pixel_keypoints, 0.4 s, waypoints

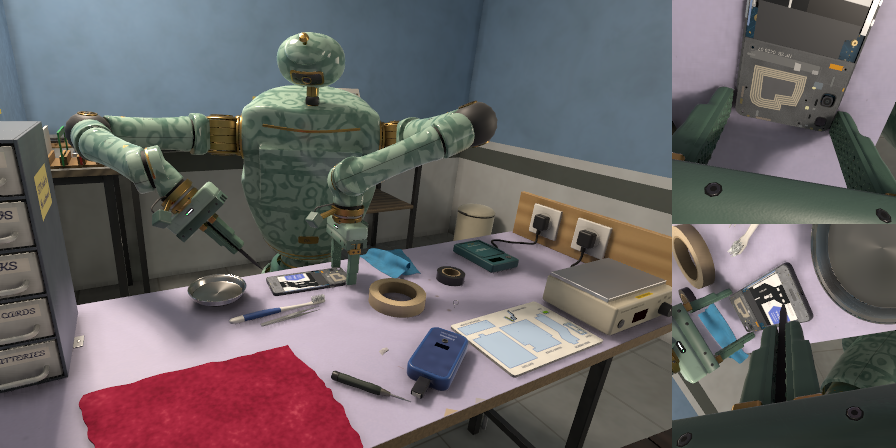R -200 41 802, 68 68 30, -73 66 18, 5. L 16 103 900, -6 94 33, -39 -32 86, 75. Base. Camera 419, 5 -94 -34

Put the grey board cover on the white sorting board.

R352467500402524500395534499 L510492501498556497514581504
